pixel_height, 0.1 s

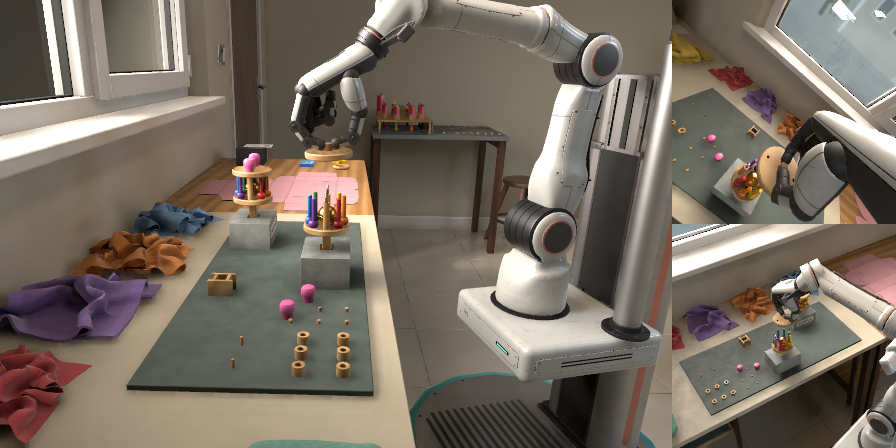R -14 156 949, 0 100 2, -100 1 -7, 0, tips 24 50 154, 26 79 156, 9 64 89, -15 60 80, -31 59 72. Base. Camera 410, 0 30 95, 100 -1 0

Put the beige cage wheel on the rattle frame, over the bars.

R326164231498487500499t501507497i501493497m500500500r500500500l501500500 B500500500
